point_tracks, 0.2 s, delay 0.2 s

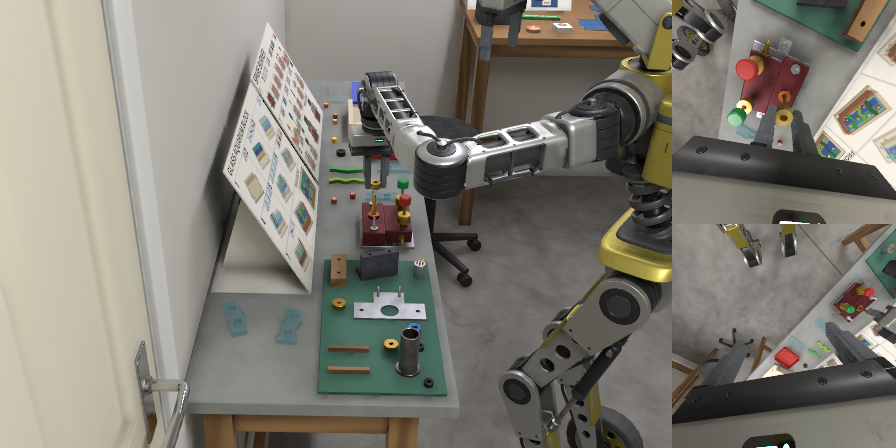R 343 -371 1617, -1 85 52, -62 40 -67, 110. L 82 -88 1607, -1 85 52, -99 6 -11, 22. Camera 889, 1 -85 -52
0: (505.5, -11.4, 1.554)
1: (512.6, 38.9, 1.660)
2: (482.9, 54.2, 1.573)
10: (376.7, 128.0, 1.545)
11: (364.5, 181.2, 1.605)
12: (384.3, 180.2, 1.610)

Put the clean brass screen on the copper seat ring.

0: (505.5, -11.5, 1.554)
1: (512.6, 38.9, 1.661)
2: (482.8, 54.2, 1.573)
10: (376.2, 132.3, 1.549)
11: (369.2, 184.9, 1.610)
12: (378.6, 184.4, 1.613)
